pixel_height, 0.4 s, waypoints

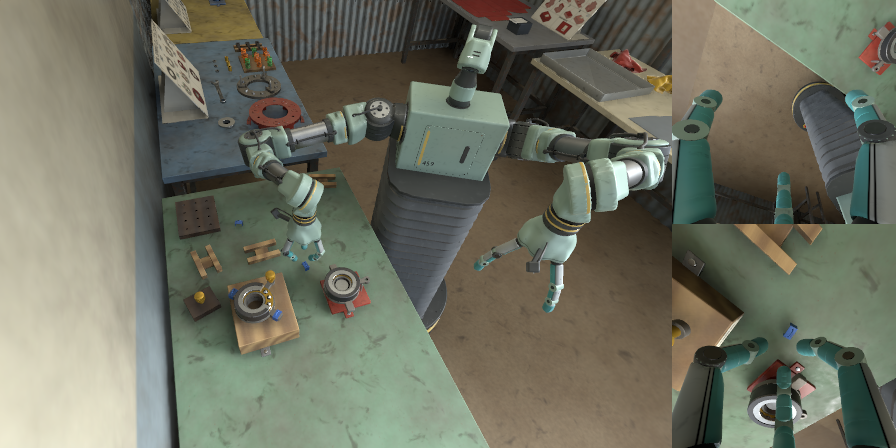R -29 843 617, 0 100 0, 85 0 52, 36, tips 0 -29 146, 21 13 145, -20 12 145. L 420 597 414, 0 100 0, -99 0 15, 142, tips 0 82 147, 71 -41 147, -71 -41 147. Base. Camera 928, 6 75 65, 100 -7 0

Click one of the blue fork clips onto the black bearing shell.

R302258052500502500501t500502501i502501502m497502501 L519271332500500500500 B500500500
